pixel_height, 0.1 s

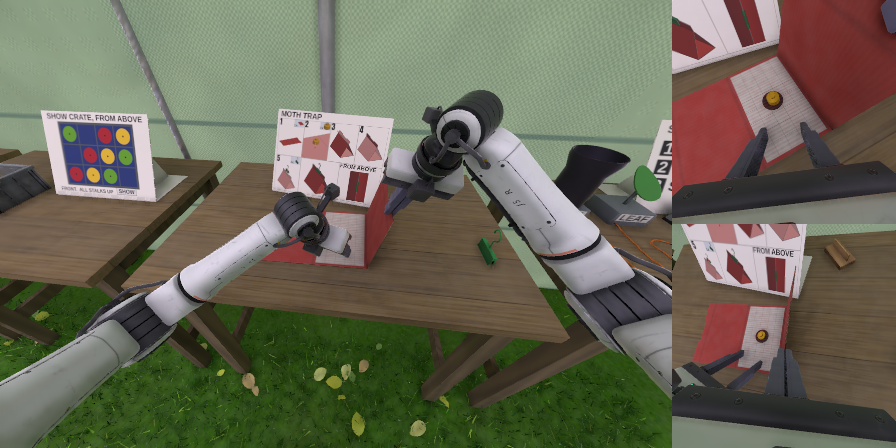R 130 322 418, -16 88 44, 97 23 -10, 1. L -1 456 417, 25 84 48, 89 -1 -45, 60. Base. Head 6 41. Camera 493, 0 66 75, 100 0 0

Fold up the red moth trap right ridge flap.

R389209166500500500499 L319244046486493503540 B500500500
